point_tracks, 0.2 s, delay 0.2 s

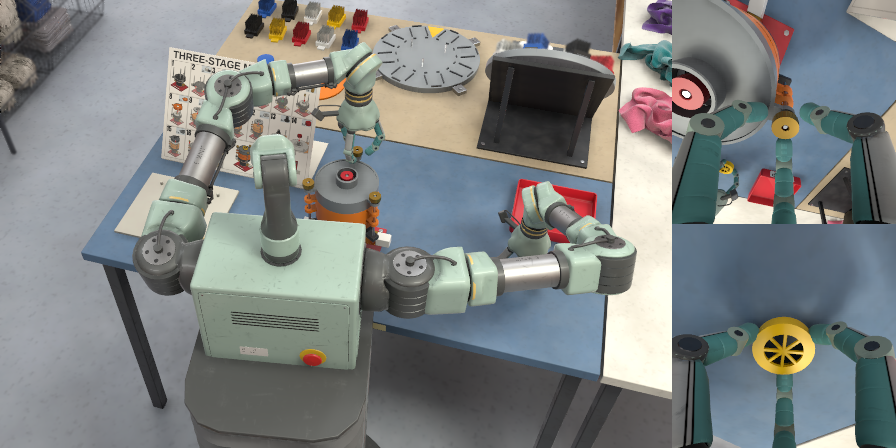R 437 114 1792, 0 68 74, 100 -5 5, 52, tips 0 -35 145, 29 18 145, -29 18 145. L 49 -169 1749, 0 68 73, -60 -59 55, 36, tips 0 26 146, 23 -13 147, -22 -13 146. Base. Camera 2211, 0 -68 -74
0: (529.8, 237.6, 1.704)
1: (505.1, 272.1, 1.791)
2: (535.3, 270.4, 1.794)
3: (0.000, -0.035, 0.145)
4: (0.029, 0.018, 0.145)
5: (-0.029, 0.018, 0.145)
10: (357.3, 108.6, 1.661)
11: (348.9, 143.2, 1.764)
12: (363.7, 156.2, 1.734)
13: (0.000, 0.026, 0.146)
14: (0.023, -0.013, 0.147)
15: (-0.022, -0.013, 0.146)
base: (0.000, 0.000, 0.000)

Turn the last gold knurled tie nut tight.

0: (529.8, 237.6, 1.704)
1: (508.2, 271.9, 1.791)
2: (532.3, 270.5, 1.794)
3: (0.001, -0.017, 0.140)
4: (0.001, 0.003, 0.131)
5: (-0.006, 0.008, 0.136)
10: (357.4, 108.9, 1.660)
11: (344.2, 151.0, 1.746)
12: (368.2, 148.7, 1.752)
14: (0.023, -0.014, 0.146)
15: (-0.023, -0.012, 0.146)
